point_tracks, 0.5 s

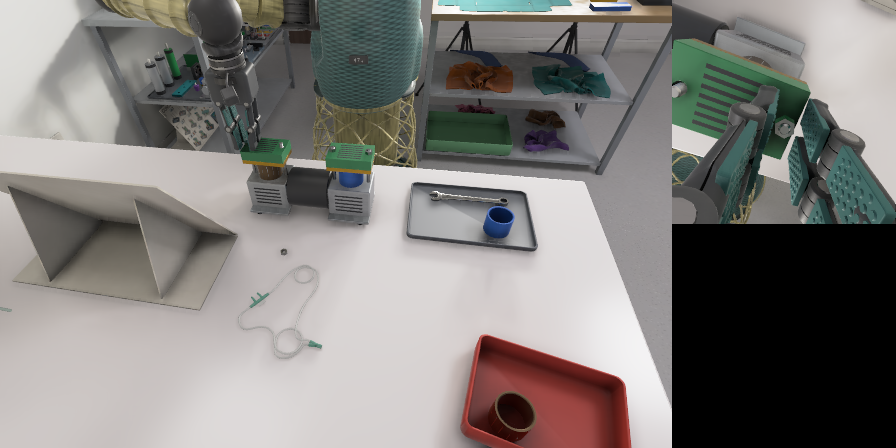R -188 -183 802, 6 71 71, -99 -6 14, 20. Base. Camera 603, -5 -70 -71
0: (231.3, 80.3, 0.717)
1: (254.8, 135.9, 0.799)
2: (236.6, 135.4, 0.805)
base: (0.000, 0.000, 0.000)

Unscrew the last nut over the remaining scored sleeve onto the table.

0: (231.3, 80.7, 0.716)
1: (247.9, 140.8, 0.788)
2: (243.2, 131.6, 0.814)
